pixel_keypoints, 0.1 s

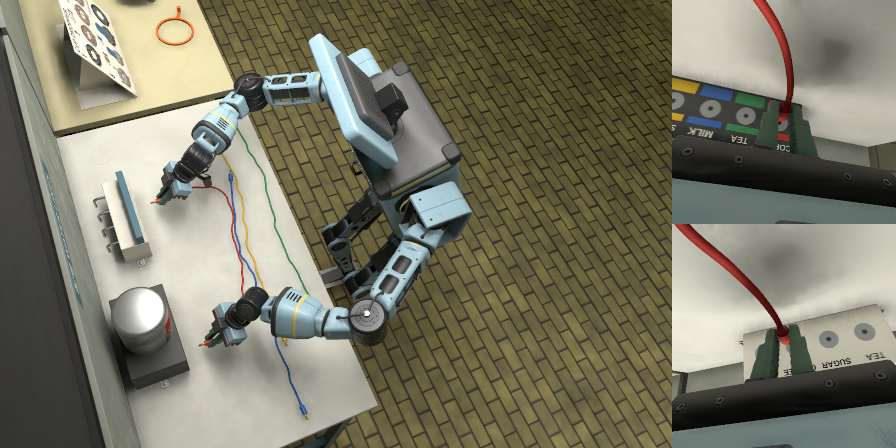R -544 -79 1877, -65 56 52, 38 83 -41, 13. L -349 325 1680, -63 56 53, 41 83 -39, 13. Base. Camera 1725, 13 -48 -87

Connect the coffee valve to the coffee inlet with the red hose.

R341434500320463499322471501 L391646501370681502367672499 B500500500
